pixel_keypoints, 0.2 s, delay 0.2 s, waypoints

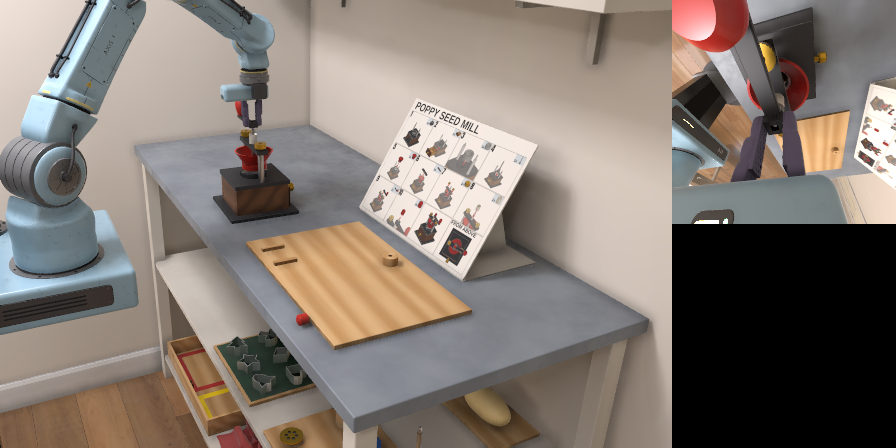R -189 -245 1604, -1 92 39, 91 -15 38, 19. Camera 644, 2 -92 -40

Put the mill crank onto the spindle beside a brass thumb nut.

R418279504416354506423353502
